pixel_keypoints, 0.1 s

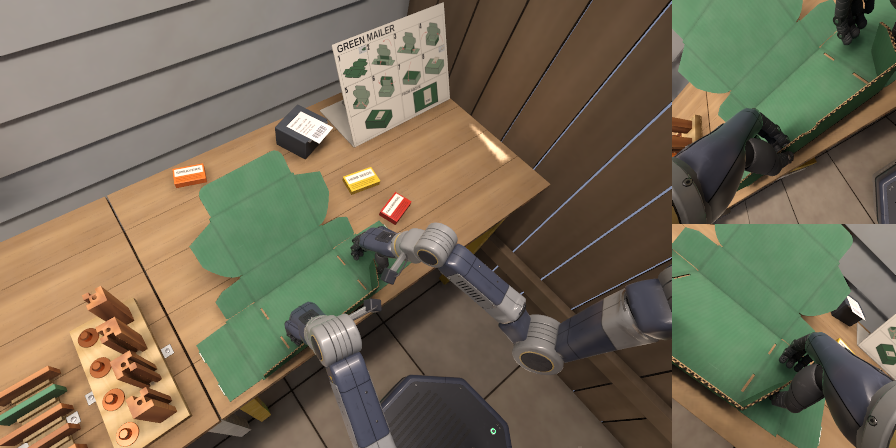R 77 95 942, -13 56 82, -73 -61 30, 44, tips 14 17 124, 21 76 126, 4 75 125, -12 75 122, -28 78 109. L -44 245 840, 4 65 76, 57 61 -55, 0, tips 15 -39 124, 21 -52 125, 4 -52 123, -13 -50 122, -28 -50 110. Base. Camera 896, 7 -51 -86

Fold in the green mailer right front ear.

R524526487526571494505557482t501503500i500500499m500500500r500500500l500500500 L475626506483669505478659505t502473488i499515493m500503499r502505498l500500500 B500500500
